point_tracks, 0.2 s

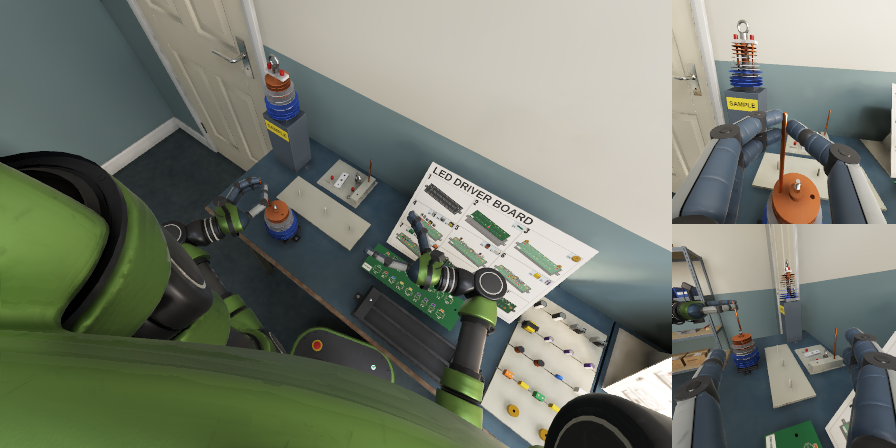R 140 26 693, -62 -69 36, 78 -55 29, 126, tips 0 -75 146, 12 74 147, -12 74 147. L -201 -101 734, 51 -76 41, 86 47 -20, 2, tips 0 10 145, 12 -9 146, -12 -8 147. Camera 848, 0 -46 -89
0: (426.9, 269.7, 0.650)
1: (369.3, 250.4, 0.672)
2: (411.8, 217.3, 0.714)
3: (0.000, -0.075, 0.146)
4: (0.012, 0.074, 0.147)
5: (-0.012, 0.074, 0.147)
10: (228.7, 219.1, 0.685)
11: (262.2, 186.6, 0.732)
12: (255.6, 183.0, 0.736)
13: (0.000, 0.010, 0.145)
14: (0.012, -0.009, 0.146)
15: (-0.012, -0.008, 0.147)

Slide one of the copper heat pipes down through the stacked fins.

0: (427.0, 269.7, 0.650)
1: (369.3, 250.4, 0.672)
2: (411.8, 217.2, 0.714)
10: (231.2, 222.6, 0.702)
11: (263.6, 190.5, 0.749)
12: (257.6, 187.2, 0.753)
13: (0.000, 0.004, 0.142)
14: (0.012, -0.004, 0.144)
15: (-0.012, -0.001, 0.144)
